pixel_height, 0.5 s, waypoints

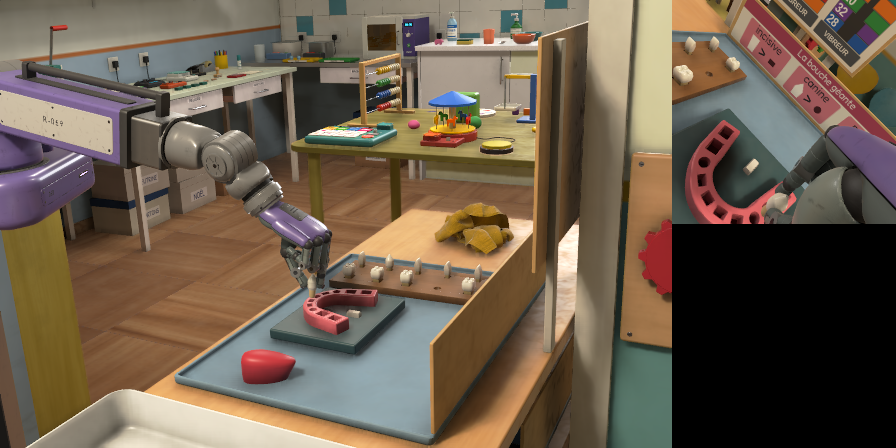R -62 445 1142, 1 100 0, 95 -1 -30, 0, tips 15 37 121, 16 63 122, 7 32 71, -8 28 65, -17 31 57. Base. Camera 539, -1 30 95, 100 5 0

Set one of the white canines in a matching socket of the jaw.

R310288079500500501500t501513495i502489497m500500500r500501500l500500501 B500500500
